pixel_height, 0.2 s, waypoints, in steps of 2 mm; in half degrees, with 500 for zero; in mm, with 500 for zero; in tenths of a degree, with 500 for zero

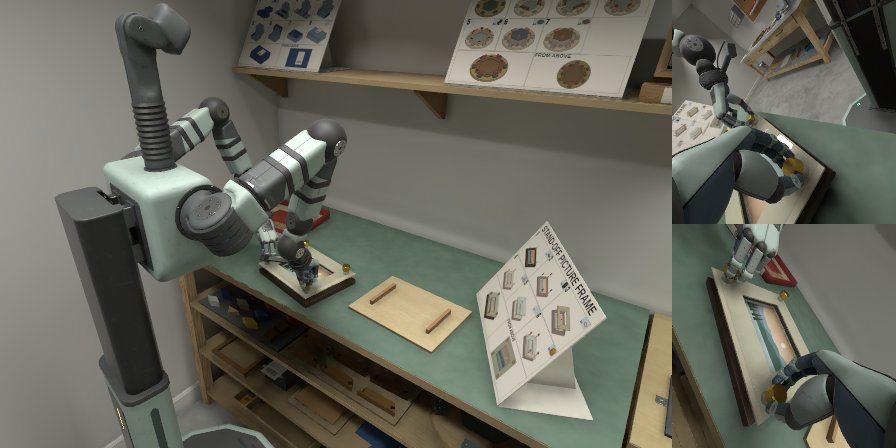R -93 691 1028, -1 100 -1, 39 1 92, 17, tips 9 24 104, 20 52 104, 5 55 104, -8 35 48. L -230 691 1194, 0 100 1, -47 -1 89, 17, tips 13 -26 104, 19 -56 105, 4 -54 104, -8 -35 48. Base. Camera 1617, 0 43 90, 100 1 0

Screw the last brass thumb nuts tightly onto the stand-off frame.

R305283463501512499485t508522492i498493497m499489496r500500500 L266255463500512500485t502478491i499512496m500507497r500500500 B500500500
